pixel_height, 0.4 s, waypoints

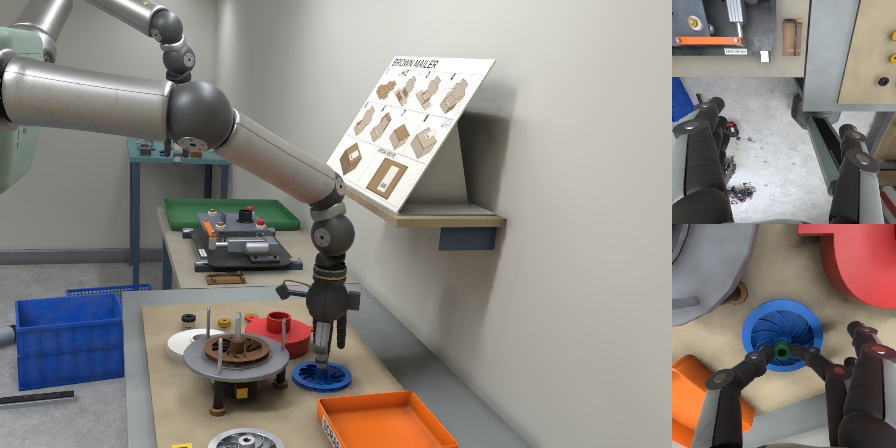R 17 520 1110, 0 100 -1, 13 1 99, 15, tips 0 -19 144, 23 77 145, 0 13 146, -23 81 144. L -376 249 1629, 0 100 0, 24 0 -97, 126, tips 0 76 145, 23 -74 147, 0 -74 147, -23 -74 147. Base. Camera 572, 2 23 97, 100 -8 0

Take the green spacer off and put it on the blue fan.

R323354057500498500503t500498500i500500500m500502499r500500500 L176155322500500500500 B500500500
